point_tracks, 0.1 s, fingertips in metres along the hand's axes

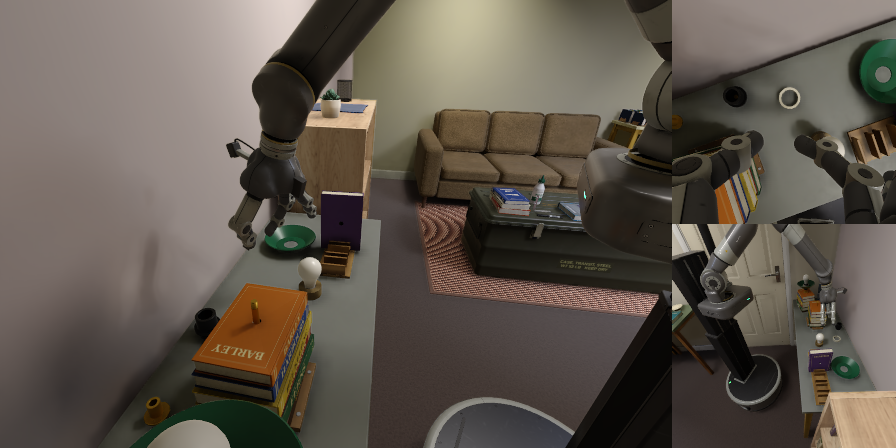R -144 15 625, -27 77 57, 52 -38 76, 34, tips 0 -35 175, 30 122 159, 0 22 176, -30 122 159. Base. Camera 510, 2 -89 -46
0: (271.2, 178.6, 0.556)
1: (252.0, 236.5, 0.605)
2: (271.0, 225.5, 0.646)
3 thumb: (0.000, -0.035, 0.175)
4 index: (0.030, 0.122, 0.159)
5 middle: (0.000, 0.022, 0.176)
6 ring: (-0.030, 0.122, 0.159)
base: (0.000, 0.000, 0.000)

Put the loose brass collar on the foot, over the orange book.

0: (271.4, 179.0, 0.557)
1: (251.9, 236.9, 0.604)
2: (271.4, 225.6, 0.646)
3 thumb: (0.000, -0.033, 0.176)
4 index: (0.030, 0.124, 0.157)
5 middle: (0.000, 0.032, 0.178)
6 ring: (-0.030, 0.125, 0.157)
base: (0.000, 0.000, 0.001)
